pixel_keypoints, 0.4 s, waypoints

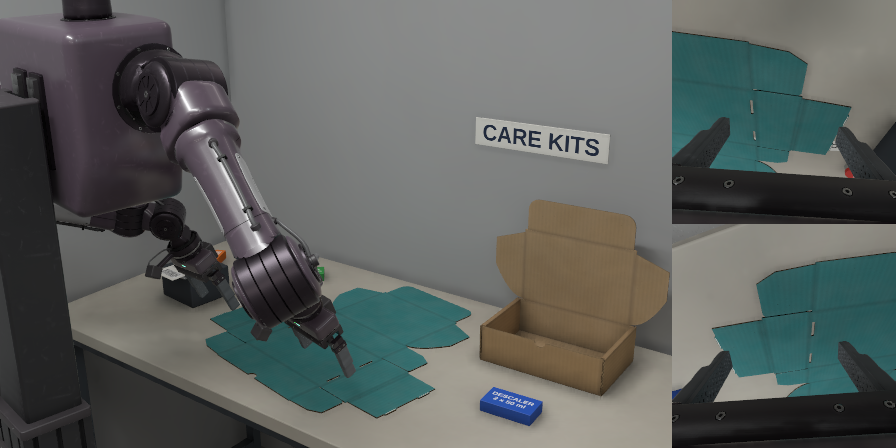R -17 233 1549, 29 73 62, -65 -32 69, 110. L -247 151 1805, 40 77 49, -64 -15 76, 110. Base. Camera 832, -3 -94 -33

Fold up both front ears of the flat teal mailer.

R469629498513721497467674498 L354542500 B500500500
